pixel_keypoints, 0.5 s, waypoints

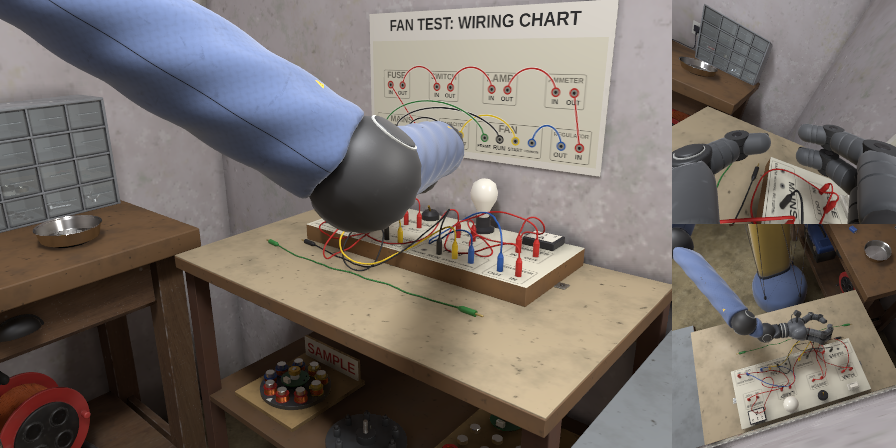R -17 -110 1282, -64 -6 77, 63 -61 48, 30, tips 0 -27 158, 15 25 160, -15 26 160. Base. Camera 496, -4 -95 -32

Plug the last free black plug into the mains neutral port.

R509403554467446533473419540i500501500m500500500 B500500500
